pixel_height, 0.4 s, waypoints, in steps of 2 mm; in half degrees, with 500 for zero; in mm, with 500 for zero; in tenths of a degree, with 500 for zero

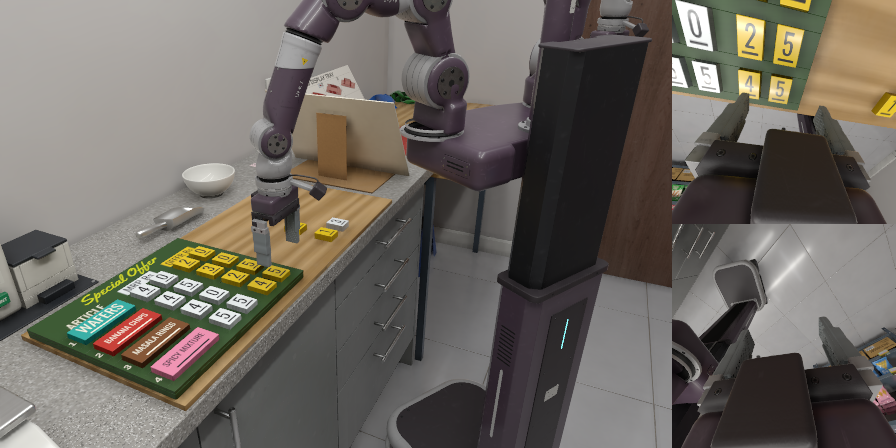R 699 269 1392, 0 100 0, 85 0 53, 94. L -122 490 894, 0 100 1, 45 0 89, 94. Base. Camera 1493, -1 44 90, 100 2 0

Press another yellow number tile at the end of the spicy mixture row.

R600079611500500500500 L296198550500500500500 B500500500
